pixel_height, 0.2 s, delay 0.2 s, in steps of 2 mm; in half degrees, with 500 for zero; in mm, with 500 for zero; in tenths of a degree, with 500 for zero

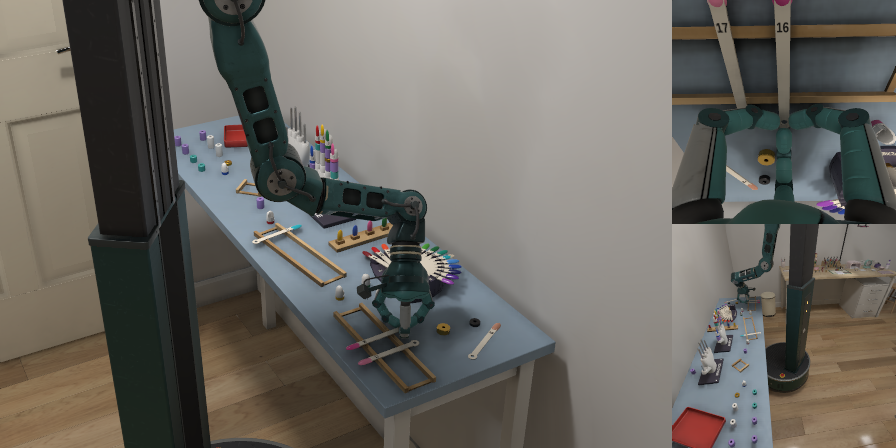R 125 1075 1428, 0 100 0, 3 0 100, 11, tips 0 -14 137, 13 7 137, -11 6 137. Base. Camera 1870, 0 50 86, 100 1 0

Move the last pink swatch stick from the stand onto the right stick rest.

R402331394500500500501t500499500i501500500m499500500 B500500500
